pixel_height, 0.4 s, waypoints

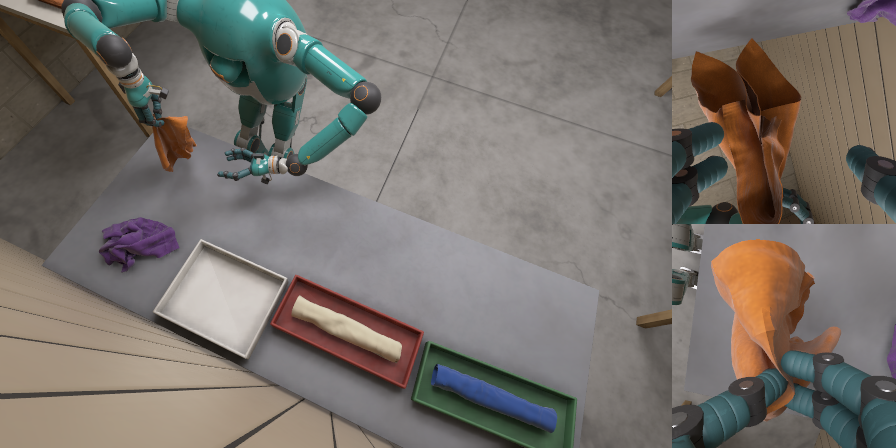R -513 832 718, -1 100 0, -11 0 -99, 0, tips 0 -7 143, 12 7 145, -12 6 145. L -339 980 660, -100 8 5, -7 -29 -95, 76, tips 0 48 146, 12 -45 147, -12 -44 146. Base. Camera 1116, 2 91 42, 100 -2 0

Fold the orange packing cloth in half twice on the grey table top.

R157118285t500510495i500491496m500492497 L225164137500500502490t500493499i500507500m500505500 B500500500
